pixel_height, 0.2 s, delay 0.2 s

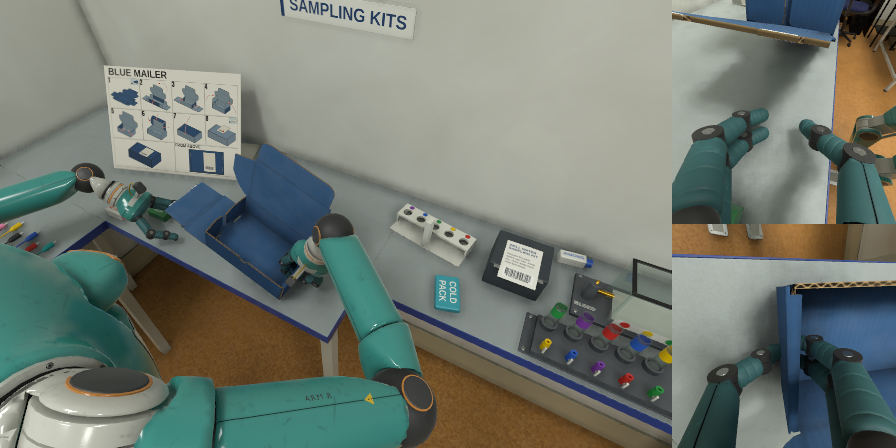R -98 697 505, -37 89 26, -77 -45 44, 4, tips 0 -10 144, 12 11 144, -12 11 146. L -416 693 651, 81 56 -20, -24 1 -97, 33, tips 0 26 146, 12 -25 147, -12 -24 147. Base. Camera 724, -1 72 69, 100 1 0

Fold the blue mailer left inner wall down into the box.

R295274024492500487496t500515493i500483492m500482491 L185230030500499500501t500500500i500500500m500500500 B500500500
